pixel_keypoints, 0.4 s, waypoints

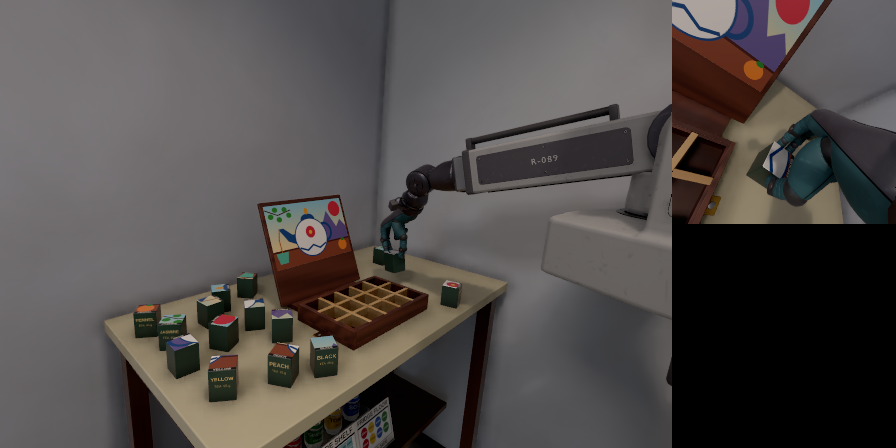R 163 78 1038, 7 98 17, -50 -11 86, 37, tips 15 18 122, 24 70 123, 6 70 123, -8 28 65, -17 31 57. Base. Camera 390, 4 -97 -22

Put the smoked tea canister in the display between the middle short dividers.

R549478445552546442549542438t501511498i499494499m500495499r500500499l500500501 B500500500
